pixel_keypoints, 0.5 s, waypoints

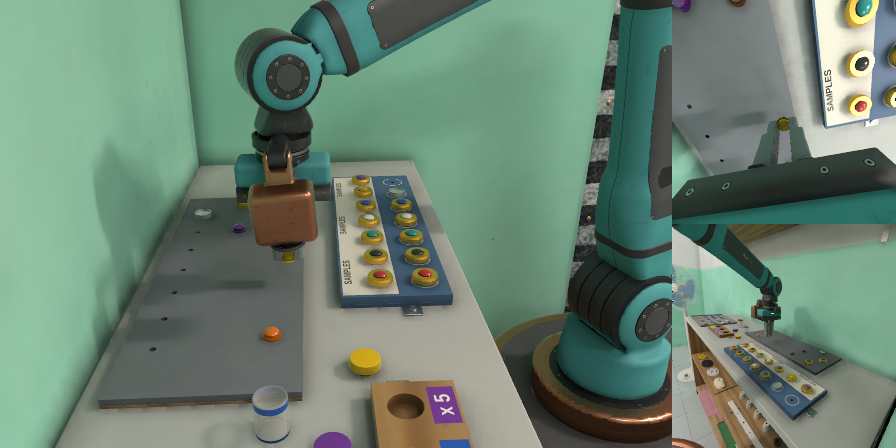R -61 31 770, 2 91 42, 100 -3 2, 15. Camera 414, -2 -91 -42

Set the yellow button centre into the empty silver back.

R528329709518444697537444696
